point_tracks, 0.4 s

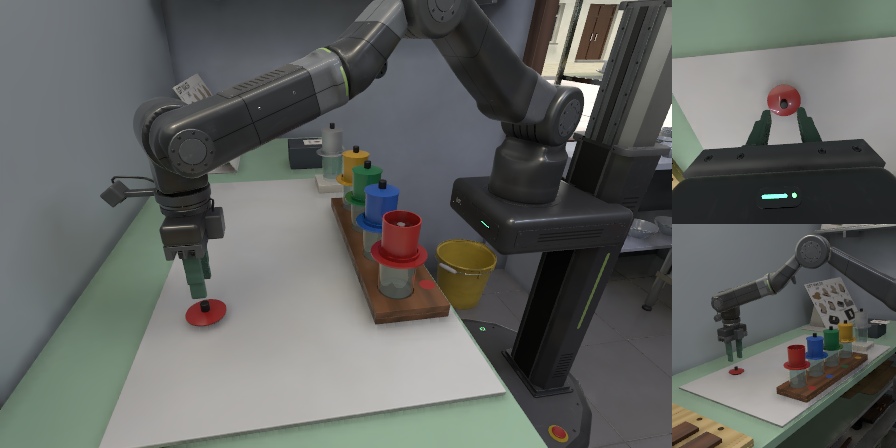R -203 85 555, -1 89 46, -17 -46 87, 37. Base. Camera 409, 1 -89 -46
0: (185.5, 207.3, 0.499)
1: (197.0, 291.3, 0.530)
2: (202.7, 268.9, 0.580)
base: (0.000, 0.000, 0.000)

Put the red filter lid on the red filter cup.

0: (188.5, 221.9, 0.511)
1: (199.6, 303.3, 0.542)
2: (205.0, 280.3, 0.591)
